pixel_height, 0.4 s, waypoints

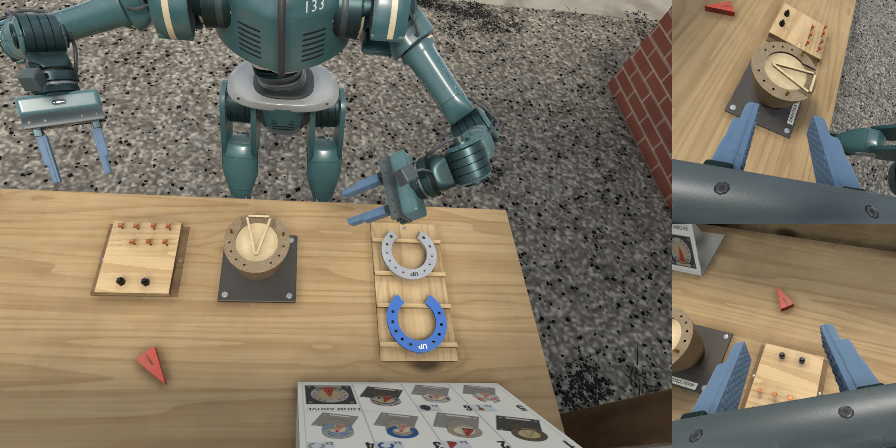R -351 599 431, 25 65 -72, -90 -12 -42, 62. L 100 633 416, -78 63 -4, -18 -16 97, 44. Base. Camera 913, 9 85 51, 99 -11 0

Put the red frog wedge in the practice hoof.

R104257213520489507500 L393244228516456475500 B500500500
